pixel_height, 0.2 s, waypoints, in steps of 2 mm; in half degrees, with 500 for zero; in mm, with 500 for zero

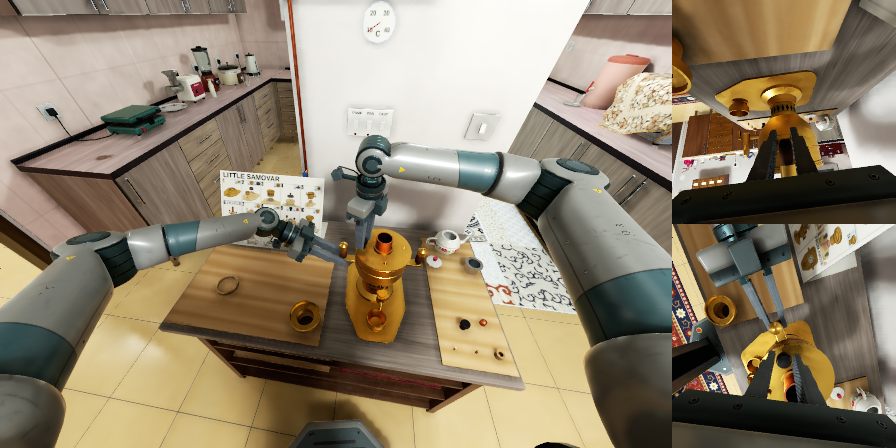R 78 480 446, -1 100 1, 55 0 83, 32. L 18 570 454, 86 51 -8, 10 0 100, 24. Camera 1522, 0 68 73, 100 0 0

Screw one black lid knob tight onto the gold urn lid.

R362239521500499500468 L341257476500500500477
